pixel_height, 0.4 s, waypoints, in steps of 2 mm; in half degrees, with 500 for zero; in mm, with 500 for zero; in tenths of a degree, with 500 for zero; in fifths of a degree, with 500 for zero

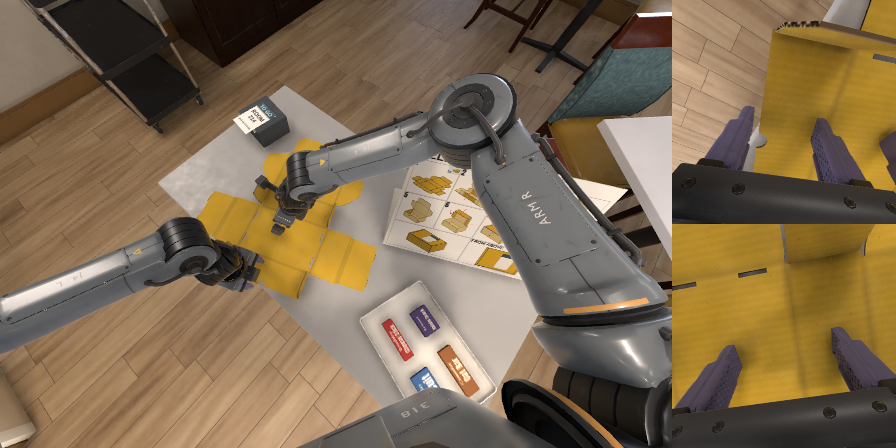R -155 689 293, -35 93 13, 34 0 94, 94. L -225 685 126, 3 100 9, 35 -10 93, 60. Base. Head -20 69. Camera 1508, 0 93 36, 100 0 0

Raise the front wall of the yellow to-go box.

R283217404504501499501 L251270407500500500500 B500500500
